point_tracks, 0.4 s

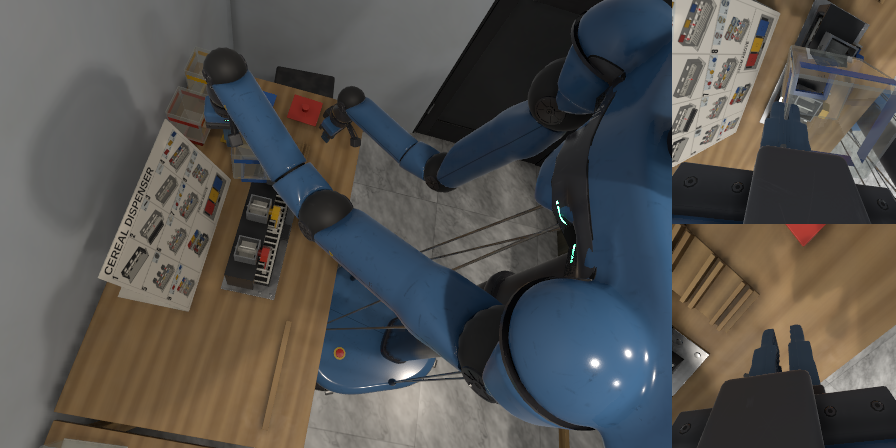R -25 -283 1289, -29 22 93, 71 -60 37, 14. L -238 -194 923, -18 36 92, 98 1 19, 3. Base. Camera 1179, 18 -35 -92
0: (338.6, 117.5, 1.177)
1: (323.5, 137.6, 1.283)
2: (331.1, 132.1, 1.295)
10: (228.0, 105.4, 0.813)
11: (236.5, 138.5, 0.925)
12: (226.3, 138.0, 0.921)
base: (0.000, 0.000, 0.000)

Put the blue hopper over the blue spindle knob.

0: (338.8, 117.5, 1.177)
1: (323.6, 137.7, 1.282)
2: (331.2, 132.2, 1.295)
10: (249.1, 97.5, 0.852)
11: (254.1, 130.4, 0.963)
12: (245.9, 128.3, 0.961)
